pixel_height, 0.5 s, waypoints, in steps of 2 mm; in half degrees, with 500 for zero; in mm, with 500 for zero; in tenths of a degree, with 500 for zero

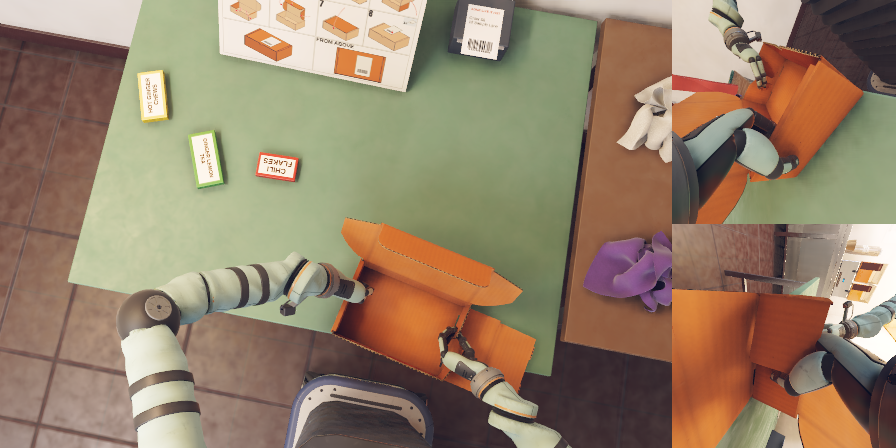R 239 1339 22, 14 63 76, -99 1 17, 0, tips 17 37 102, 18 47 104, 4 46 103. L 32 1336 120, 11 95 28, -93 0 37, 10, tips 12 -27 103, 16 -50 104, 5 -50 104. Base. Camera 2160, 0 98 18, 100 0 0

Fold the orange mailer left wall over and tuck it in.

R460333429465506508506t499494501i495506500m500506501 L363299443483488504542t501521501i501478501m498479501 B500500500
